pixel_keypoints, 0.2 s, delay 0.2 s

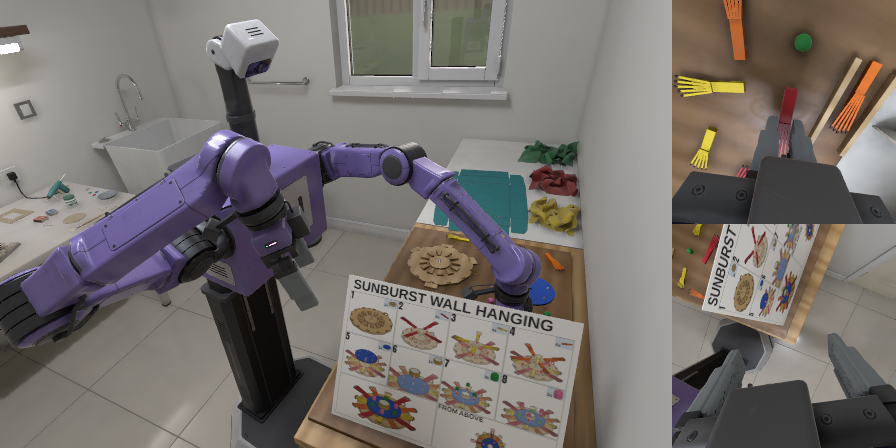R -48 85 612, 39 77 51, 11 51 -85, 94. L 390 263 917, 9 85 52, -27 52 -81, 15. Base. Camera 791, -9 -85 -52

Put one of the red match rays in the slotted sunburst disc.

R432491500 L642563582637622585637615570 B500500500
